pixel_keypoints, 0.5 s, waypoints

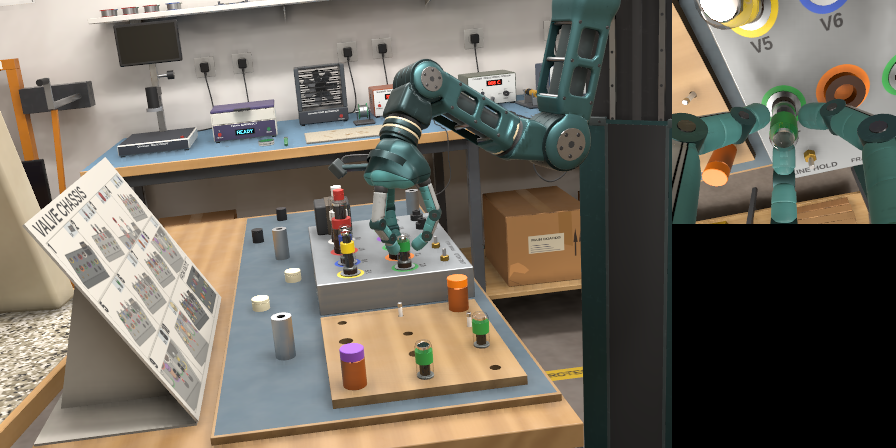R 103 27 1193, 10 96 26, 68 -26 69, 26, tips 0 -21 152, 19 11 152, -19 11 152. Base. Camera 452, -10 -96 -26

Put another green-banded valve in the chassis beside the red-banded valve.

R558382488553505485574491490t500496501i503502501m497502501
